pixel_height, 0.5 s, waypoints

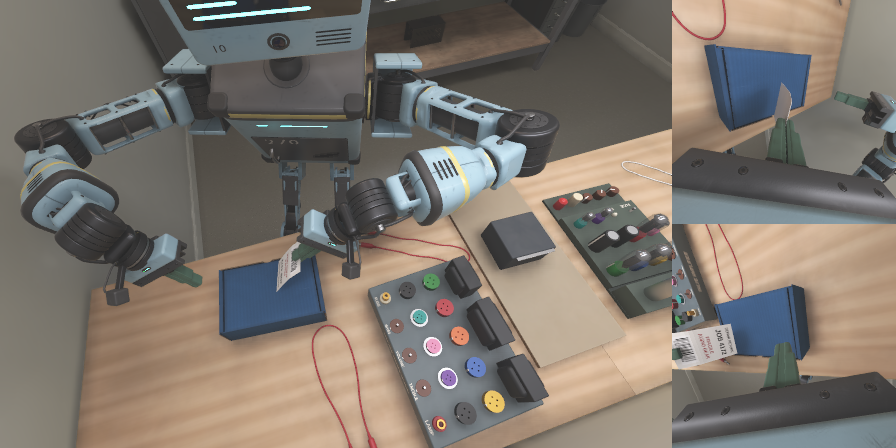R -315 615 229, 43 90 -7, -88 41 -25, 0. L -94 586 270, -66 74 -7, -75 -66 2, 0. Base. Camera 795, -3 86 50, 100 3 0

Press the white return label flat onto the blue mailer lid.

R194280179 L264268190508480513500 B500500500
